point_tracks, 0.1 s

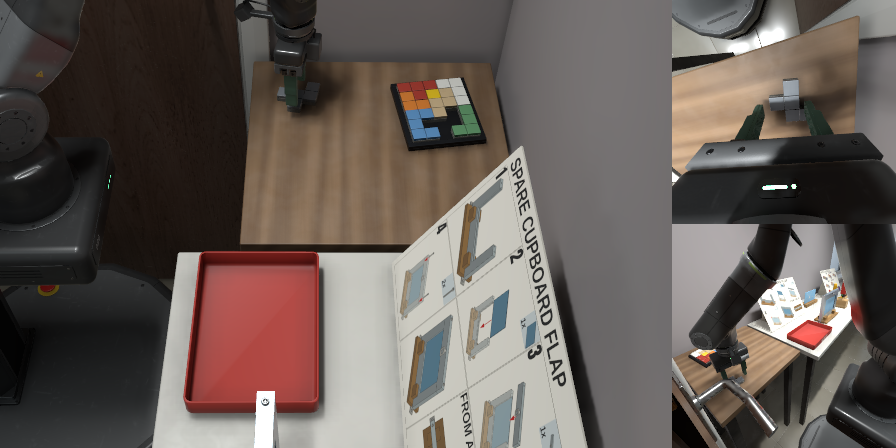R -72 -245 1466, -2 63 78, 17 -77 62, 58. Base. Camera 1033, 2 -63 -78
0: (293.1, 30.9, 1.372)
1: (290.2, 100.1, 1.442)
2: (299.0, 71.1, 1.490)
base: (0.000, 0.000, 0.000)

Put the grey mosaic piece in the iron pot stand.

0: (293.4, 36.5, 1.382)
1: (290.2, 105.0, 1.451)
2: (299.3, 76.1, 1.499)
